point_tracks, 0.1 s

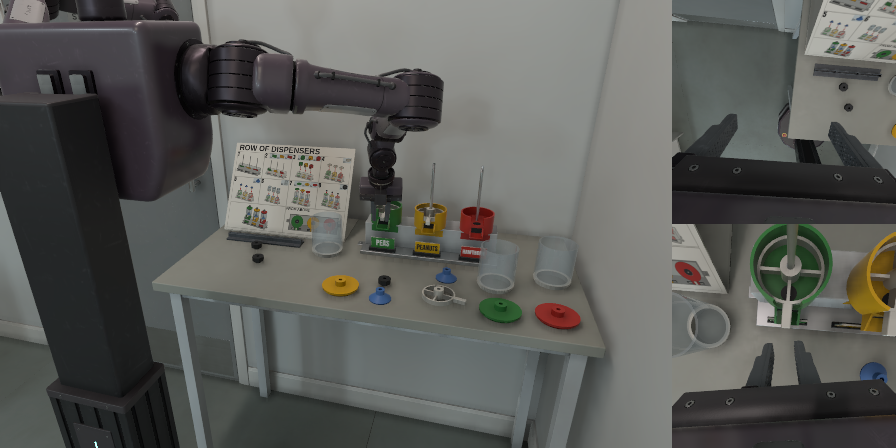R 124 -22 1290, 5 74 67, 99 3 -11, 24. L -472 -319 1352, 2 92 39, 96 9 -26, 110. Base. Camera 1491, -2 -92 -39
0: (380.1, 180.7, 1.210)
1: (371.7, 214.9, 1.293)
2: (387.5, 215.3, 1.288)
10: (166.6, 70.5, 1.305)
11: (192.8, 114.3, 1.335)
12: (154.1, 112.9, 1.369)
base: (0.000, 0.000, 0.000)

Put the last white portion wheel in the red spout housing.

0: (383.5, 186.1, 1.195)
1: (370.7, 222.2, 1.269)
2: (386.0, 220.7, 1.277)
10: (166.7, 70.4, 1.305)
11: (193.0, 114.2, 1.335)
12: (154.2, 112.9, 1.369)
